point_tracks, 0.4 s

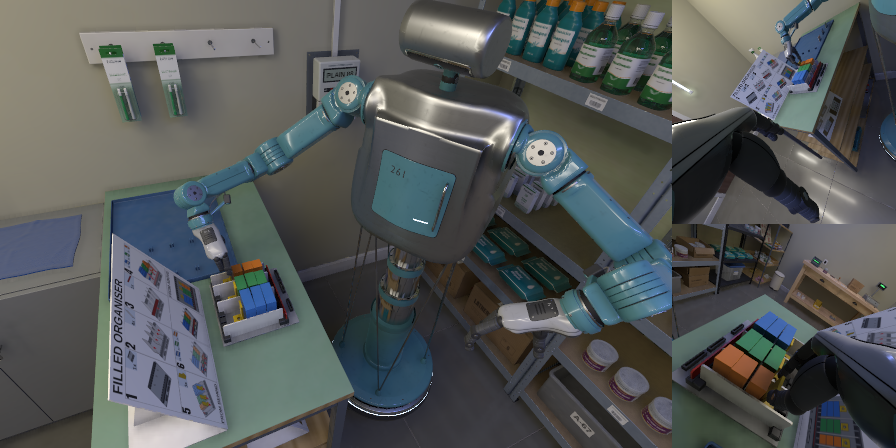R -303 122 1020, 12 72 69, 41 60 -69, 10, tips 15 29 124, 15 65 125, 7 44 63. L 297 216 643, -6 77 63, 98 16 -10, 96, tips 15 12 123, 21 -106 124, 4 -106 125. Base. Camera 857, 6 -77 -63
0: (211.7, 236.9, 0.937)
1: (225.8, 262.9, 1.030)
2: (227.9, 270.2, 1.009)
3: (0.015, 0.029, 0.124)
4: (0.015, 0.065, 0.125)
5: (0.007, 0.044, 0.063)
10: (530.9, 302.3, 0.567)
11: (537.4, 351.8, 0.637)
12: (469.9, 339.2, 0.648)
13: (0.015, 0.012, 0.123)
14: (0.021, -0.106, 0.124)
15: (0.004, -0.106, 0.125)
base: (0.000, 0.000, 0.000)

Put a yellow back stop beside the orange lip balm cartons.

0: (212.9, 238.7, 0.942)
1: (227.2, 265.6, 1.031)
2: (228.6, 270.4, 1.018)
3: (0.016, 0.042, 0.121)
4: (0.017, 0.052, 0.121)
10: (530.8, 302.4, 0.567)
11: (537.3, 351.9, 0.637)
12: (469.8, 339.3, 0.648)
